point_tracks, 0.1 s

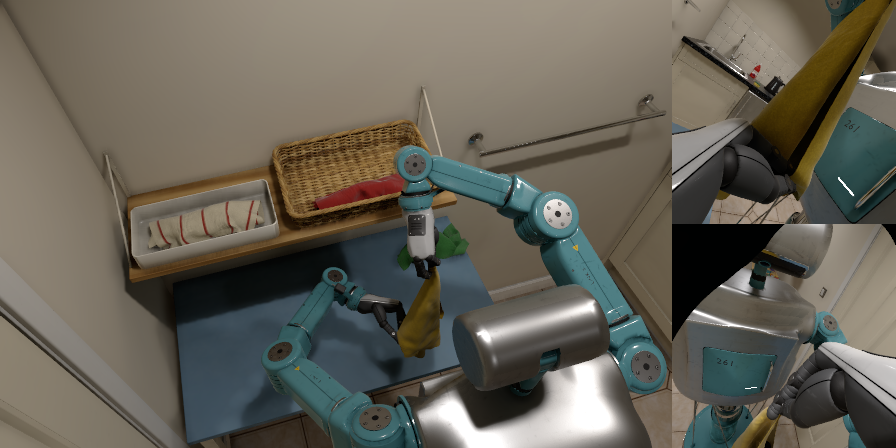R 200 89 1029, 36 64 68, -27 77 -58, 0, tips 9 49 121, 19 34 118, 2 55 129. L 156 278 1228, 34 81 -47, -94 29 -18, 0, tips 12 -45 124, 22 -47 125, 3 -48 126. Base. Camera 1386, -3 -61 -79
0: (419.0, 229.5, 0.947)
1: (434.3, 262.7, 1.034)
2: (432.8, 270.8, 1.023)
3: (0.009, 0.049, 0.121)
4: (0.019, 0.034, 0.118)
5: (0.002, 0.055, 0.129)
10: (380.5, 293.9, 1.285)
11: (395.5, 338.8, 1.227)
12: (403.0, 336.1, 1.230)
13: (0.012, -0.045, 0.124)
14: (0.022, -0.047, 0.125)
15: (0.003, -0.048, 0.126)
base: (0.000, 0.000, 0.000)

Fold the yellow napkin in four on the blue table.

0: (419.2, 229.0, 0.948)
1: (434.7, 262.3, 1.035)
2: (433.0, 270.4, 1.024)
3: (0.020, 0.079, 0.103)
4: (0.018, 0.023, 0.112)
5: (0.006, 0.034, 0.117)
10: (379.6, 293.9, 1.284)
11: (395.1, 338.7, 1.226)
12: (402.6, 335.9, 1.230)
13: (0.020, -0.080, 0.103)
14: (0.017, -0.023, 0.111)
15: (0.006, -0.033, 0.117)
